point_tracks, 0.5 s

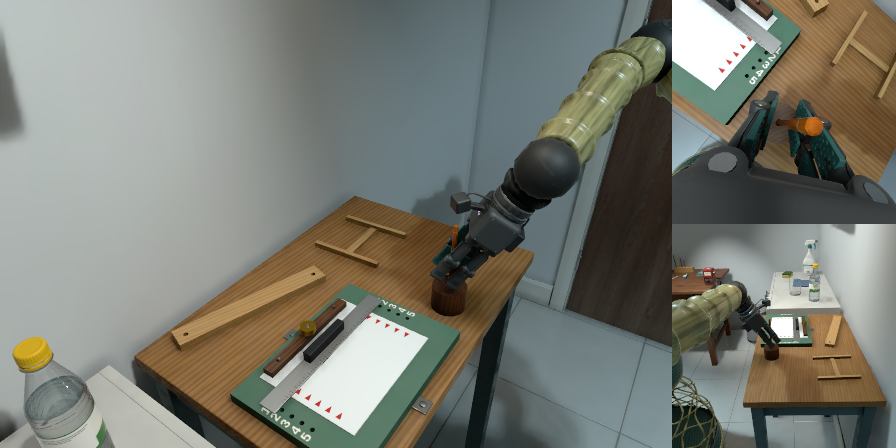R 193 75 832, -46 67 59, 26 -53 81, 26. Base. Camera 1375, -4 -85 -53
0: (494.4, 220.0, 0.762)
1: (447.5, 275.7, 0.813)
2: (449.5, 259.4, 0.850)
base: (0.000, 0.000, 0.000)

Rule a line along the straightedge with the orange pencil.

0: (494.5, 220.9, 0.762)
1: (448.2, 272.0, 0.824)
2: (449.1, 264.4, 0.841)
